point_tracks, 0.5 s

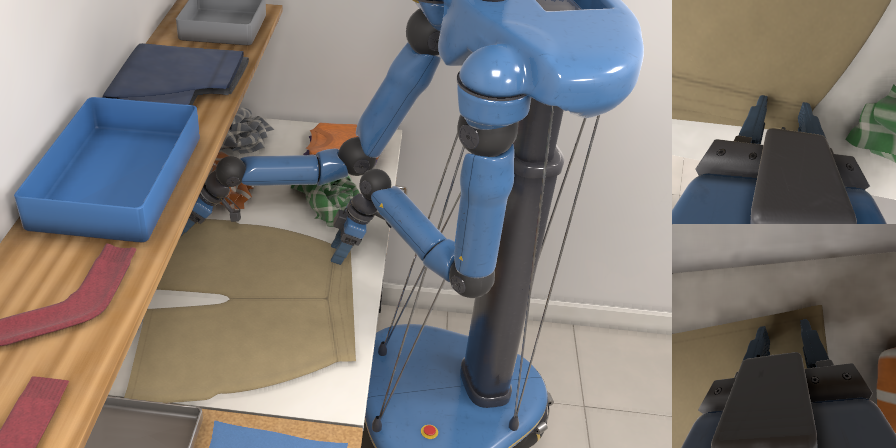R -406 3 2101, -66 59 46, 0 -61 79, 46. L 4 69 2031, -39 72 57, 2 -62 79, 46. Base. Camera 2083, 2 -79 -62
0: (205.3, 196.0, 2.046)
1: (176.0, 232.1, 2.075)
2: (179.9, 216.4, 2.127)
10: (356.4, 215.8, 1.962)
11: (337.0, 242.2, 2.057)
12: (336.6, 259.3, 2.005)
base: (0.000, 0.000, 0.000)

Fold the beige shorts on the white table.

0: (205.2, 196.9, 2.048)
1: (176.4, 231.9, 2.081)
2: (179.7, 218.6, 2.125)
10: (356.1, 216.9, 1.964)
11: (336.9, 244.6, 2.055)
12: (336.6, 259.1, 2.011)
